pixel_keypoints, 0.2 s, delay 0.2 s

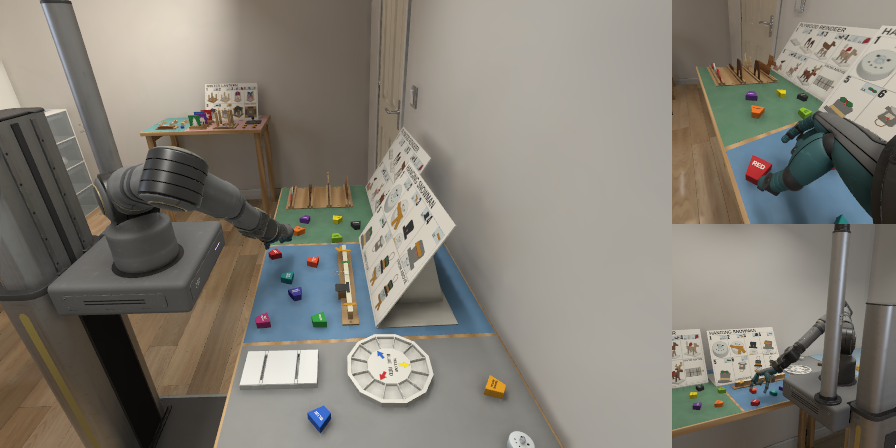R -171 55 1060, -29 53 80, 81 -30 50, 36, tips 12 6 105, 13 72 106, 5 36 63. Base. Camera 1386, -2 -88 -47

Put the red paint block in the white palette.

R449498502431535499451525504t500500500i500500500m500500500 B500500500
